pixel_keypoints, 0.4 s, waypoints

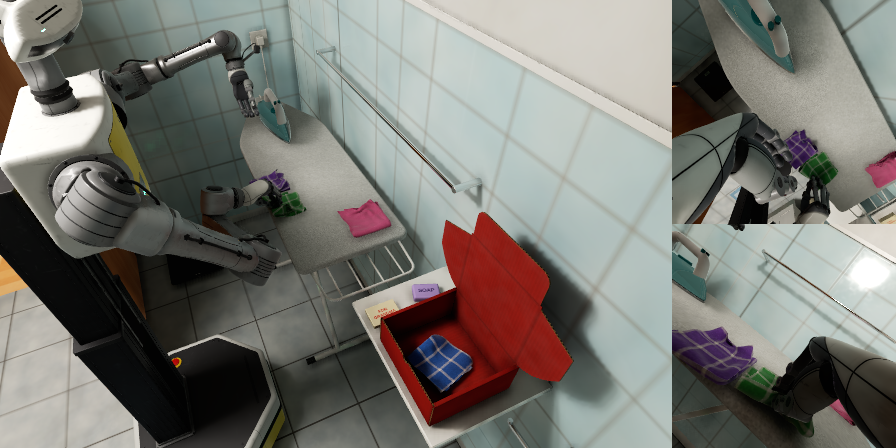R -209 -76 1443, 44 41 80, 68 -73 0, 0, tips 16 36 135, 24 51 135, 6 53 136, -12 51 131. L -286 -402 1488, 38 85 -36, 10 -43 -90, 22, tips 15 -31 134, 25 -69 136, 7 -70 135, -11 -70 131. Base. Camera 999, -6 -71 -70

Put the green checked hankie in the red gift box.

R417438497436467498440461498t502519494i498492497m500495497r500501500 L408290500417319497418334503t500500500 B500500500
